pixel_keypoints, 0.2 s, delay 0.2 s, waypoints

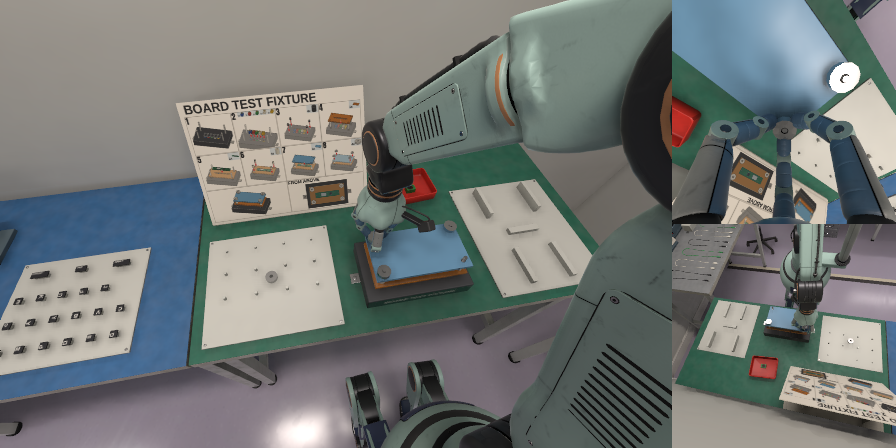R 83 26 620, 0 57 82, -91 34 -23, 20, tips 0 -18 146, 16 9 146, -16 9 145. Base. Head -10 56. Camera 643, 0 -56 -83

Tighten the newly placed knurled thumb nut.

R545463499544517490531515508t500519490i475486483m524488485 B499500500
